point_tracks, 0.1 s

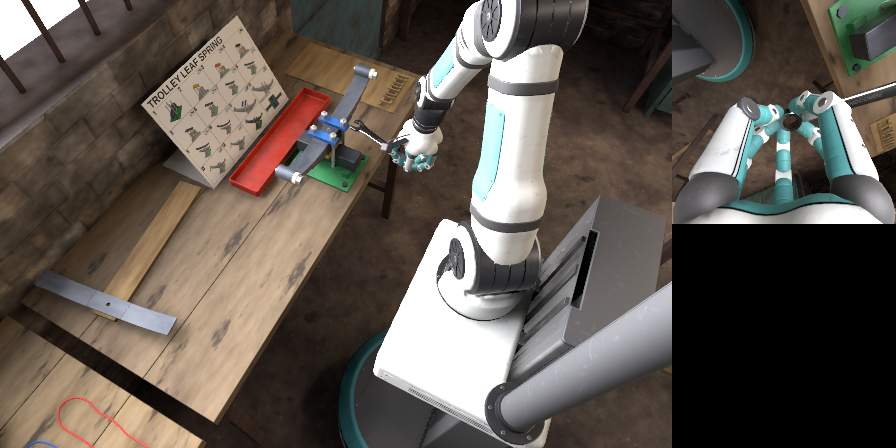R 195 -158 1172, -5 47 88, 43 -79 44, 19, tips 0 -14 145, 23 -8 145, 13 20 146, -9 10 145, -12 -4 146. Base. Camera 1923, 0 -53 -85
0: (421.0, 131.8, 1.066)
1: (407.9, 167.3, 1.164)
2: (413.4, 156.4, 1.181)
3: (0.000, -0.014, 0.145)
4: (0.023, -0.008, 0.145)
5: (0.013, 0.020, 0.146)
6: (-0.009, 0.010, 0.145)
7: (-0.012, -0.004, 0.146)
base: (0.000, 0.000, 0.000)

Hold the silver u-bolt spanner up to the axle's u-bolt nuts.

0: (420.3, 131.7, 1.067)
1: (408.1, 165.0, 1.168)
2: (411.3, 158.2, 1.179)
3: (0.002, -0.004, 0.139)
4: (-0.002, 0.006, 0.127)
5: (0.000, -0.007, 0.127)
6: (0.006, 0.003, 0.137)
7: (-0.002, -0.002, 0.140)
